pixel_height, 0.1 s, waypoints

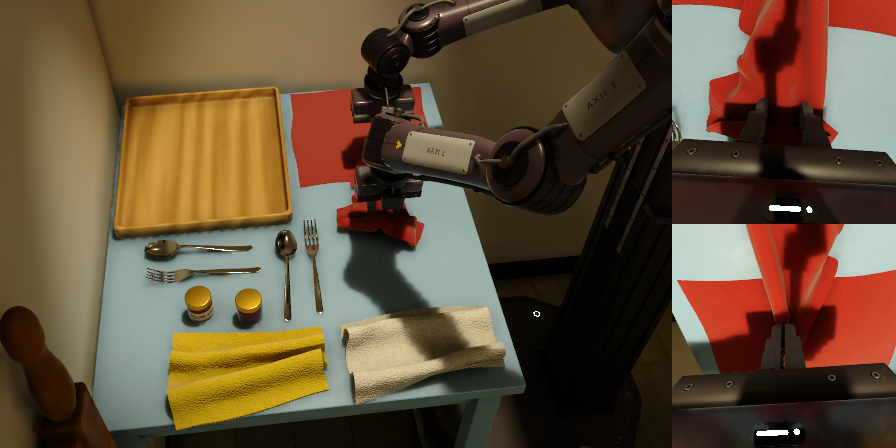R 85 988 1071, 0 100 0, -99 0 -12, 2. L 87 1019 926, -3 98 22, 99 0 12, 35. Base. Camera 1039, 0 75 66, 100 0 0

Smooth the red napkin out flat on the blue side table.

R379142051499500500501 L385221019493500499500 B500501500
